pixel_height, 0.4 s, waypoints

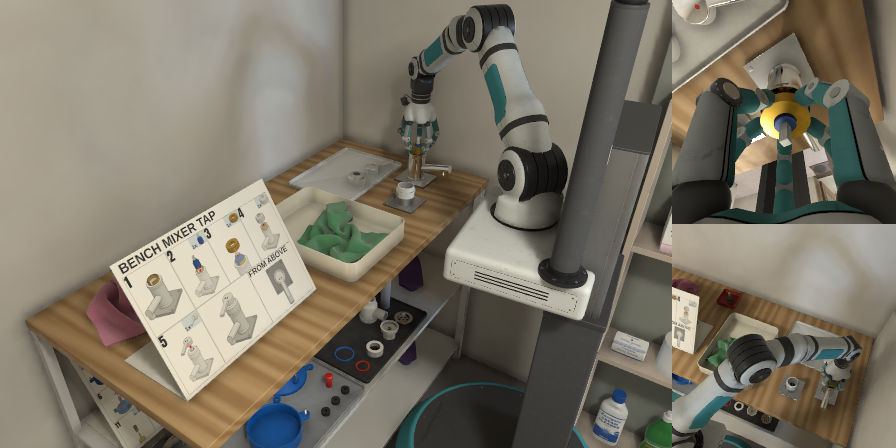R 258 748 1682, 0 100 0, 87 0 -50, 44, tips 0 -28 145, 29 -9 146, 18 26 146, -17 25 145, -27 -8 145. Base. Camera 871, 0 53 85, 100 1 0

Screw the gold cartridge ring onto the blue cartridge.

R417145121500562500488t500500499i499500500m500499500r501500500l501500500 B500500500
